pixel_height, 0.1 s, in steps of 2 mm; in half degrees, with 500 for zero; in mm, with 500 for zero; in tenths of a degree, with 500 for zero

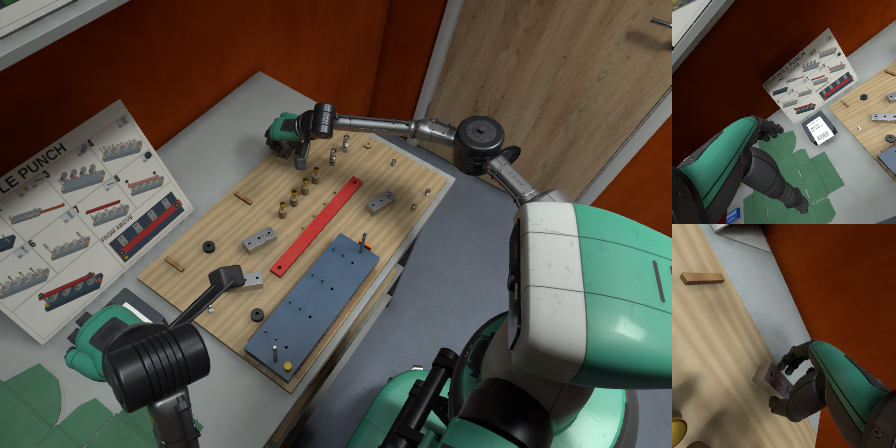R -47 932 856, 10 94 33, -94 -1 33, 41, tips 15 19 125, 23 75 125, 6 75 125, -10 40 66, -22 39 60. L -188 593 192, 0 100 0, 83 0 -56, 96, tips 15 12 123, 21 -106 124, 4 -106 125, -13 -107 122, -28 -104 102. Base. Camera 1813, 7 83 56, 100 -8 0

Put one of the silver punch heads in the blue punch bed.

R286149439500500500499t500500500i500500500m500499500r500500500l501500500 L140355610 B500500500
